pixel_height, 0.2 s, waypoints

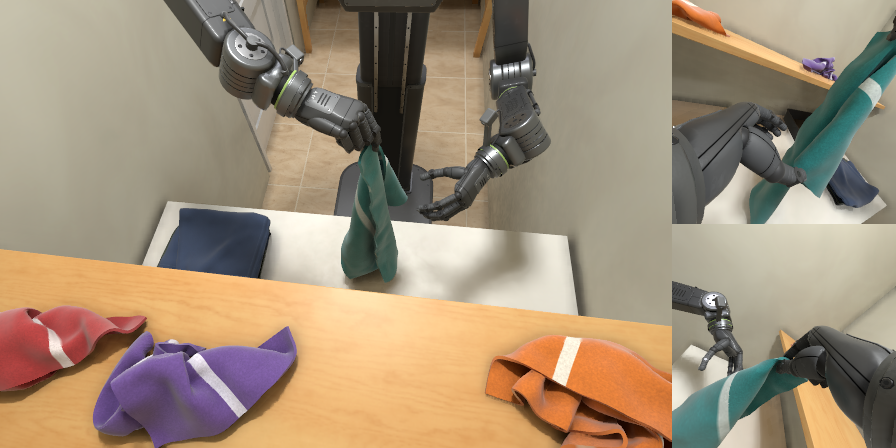R 3 461 373, 39 91 -17, 83 -42 -36, 0, tips 13 45 103, 13 55 105, 5 38 53, -8 36 47, -18 35 43. L 114 627 389, -90 42 14, 15 0 99, 58, tips 12 -4 104, 17 -76 106, 4 -75 106, -10 -76 102, -23 -76 91. Base. Camera 977, -8 88 46, 100 9 0

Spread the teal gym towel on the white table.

R364145516t507536473i508461477m500500500r500499500l500500500 L414192338500500500496t500497500i500502500m500501500r500502500l500501500 B500500500
